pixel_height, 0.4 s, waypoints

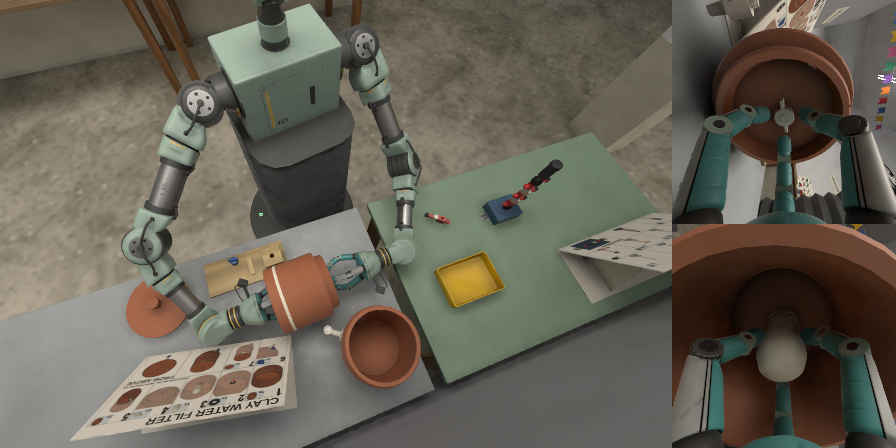R -99 909 159, 92 0 39, 36 -37 -86, 46, tips 0 -33 146, 27 13 146, -26 13 146. L 13 912 207, -92 0 -38, 14 -93 -33, 38, tips 0 27 147, 23 -14 146, -23 -13 147. Base. Camera 1008, 2 92 39, 100 -3 0

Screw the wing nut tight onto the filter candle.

R292293100408500461485t499523491i488489494m518483490 L329278097593500539490t500495500i496502500m505503500
